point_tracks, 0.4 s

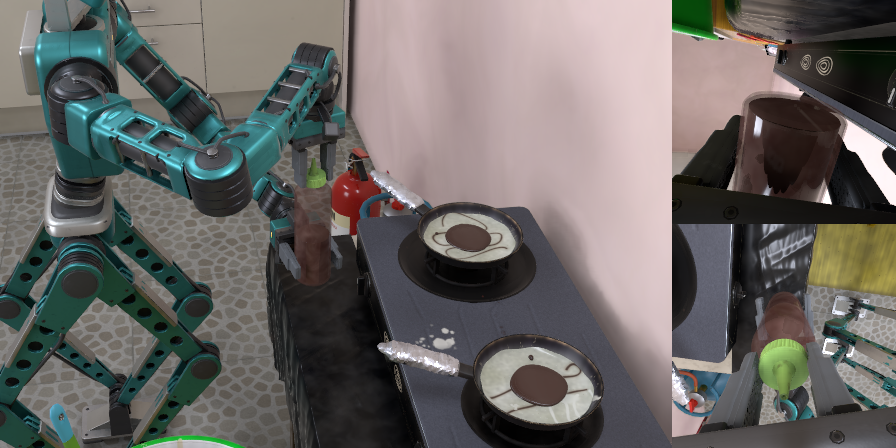R -39 -85 1580, -2 82 57, -87 26 -41, 41. L -35 74 1668, 40 58 -71, 92 -21 34, 71. Camera 1752, 2 -82 -57
0: (313.1, 112.2, 1.512)
1: (328.2, 169.8, 1.593)
2: (296.9, 178.3, 1.567)
10: (292.0, 225.1, 1.753)
11: (338.6, 258.0, 1.683)
12: (292.6, 269.1, 1.652)

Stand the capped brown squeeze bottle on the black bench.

0: (313.2, 112.4, 1.512)
1: (326.5, 177.3, 1.573)
2: (298.9, 171.1, 1.588)
10: (291.9, 224.8, 1.752)
11: (336.2, 258.2, 1.681)
12: (294.8, 268.3, 1.653)
